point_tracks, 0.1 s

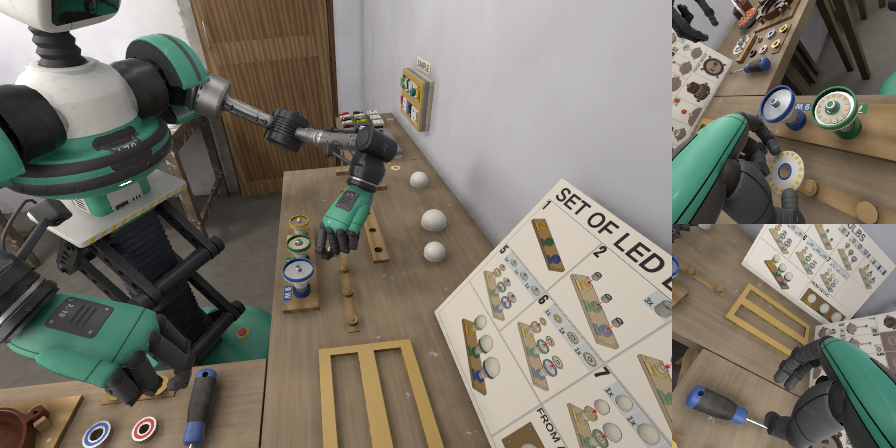R -205 170 370, 7 81 58, 100 -5 -5, 32, tips 15 23 124, 24 71 125, 6 70 125, -10 40 66, -22 39 59. L 8 56 666, 5 82 57, 63 -47 62, 24, tips 16 -19 107, 16 -74 108, 7 -44 66, -10 -41 59, -22 -41 53. Base. Camera 1297, -6 -81 -58
0: (102.9, 302.3, 0.300)
1: (131.8, 373.9, 0.371)
2: (176.4, 372.8, 0.368)
3: (0.015, 0.023, 0.124)
4: (0.024, 0.071, 0.125)
5: (0.006, 0.070, 0.125)
6: (-0.010, 0.040, 0.066)
7: (-0.022, 0.039, 0.059)
10: (336.0, 200.1, 0.597)
11: (345.7, 245.0, 0.680)
12: (332.1, 256.4, 0.653)
13: (0.016, -0.019, 0.107)
14: (0.016, -0.074, 0.108)
15: (0.007, -0.044, 0.066)
16: (-0.010, -0.041, 0.059)
17: (-0.022, -0.041, 0.053)
base: (0.000, 0.000, 0.000)

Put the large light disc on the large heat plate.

0: (102.7, 302.5, 0.300)
1: (131.5, 374.0, 0.371)
2: (176.3, 372.9, 0.368)
5: (0.006, 0.070, 0.126)
7: (-0.021, 0.039, 0.059)
10: (321.8, 188.6, 0.563)
11: (331.1, 239.1, 0.641)
12: (321.8, 247.2, 0.622)
13: (0.016, -0.023, 0.106)
14: (0.017, -0.070, 0.106)
15: (0.007, -0.044, 0.064)
16: (-0.010, -0.041, 0.058)
17: (-0.021, -0.041, 0.052)
